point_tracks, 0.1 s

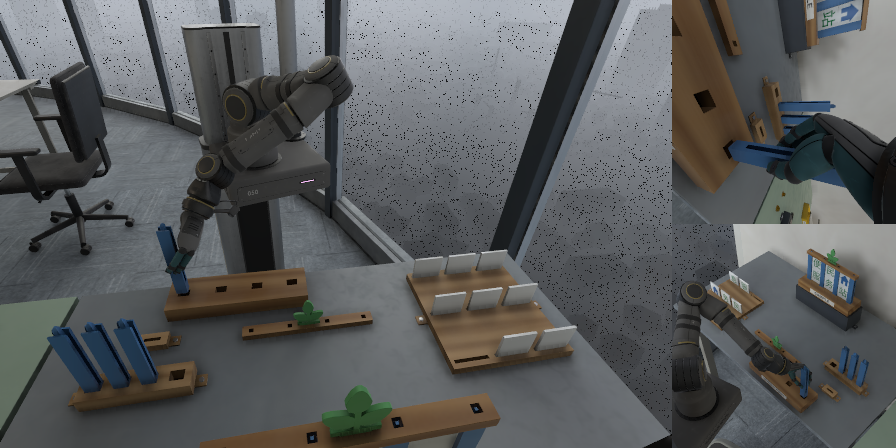R -340 87 751, -58 72 38, 17 56 -81, 13, tips 13 26 105, 17 52 105, 3 52 105. Base. Camera 625, 2 -82 -57
0: (199.6, 223.5, 0.706)
1: (176.6, 259.1, 0.765)
2: (173.5, 269.3, 0.738)
3: (0.013, 0.026, 0.105)
4: (0.017, 0.052, 0.105)
5: (0.003, 0.052, 0.105)
base: (0.000, 0.000, 0.000)

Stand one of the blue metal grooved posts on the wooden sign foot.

0: (200.1, 224.7, 0.710)
1: (176.3, 262.4, 0.762)
2: (174.7, 268.6, 0.746)
3: (0.014, 0.041, 0.100)
4: (0.018, 0.044, 0.102)
5: (0.003, 0.048, 0.103)
